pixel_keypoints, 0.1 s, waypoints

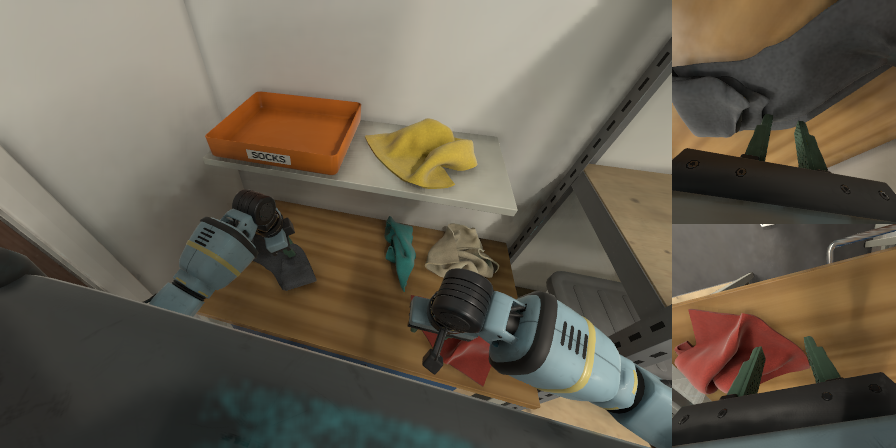R 198 225 572, 6 54 84, -97 -18 18, 52. L -133 67 769, 23 50 84, -30 -78 55, 30. Base. Head 15 47. Camera 1443, 0 -68 -73

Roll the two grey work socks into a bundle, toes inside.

R607634499607663501576651498 L435503500451523500455544500 B500499500
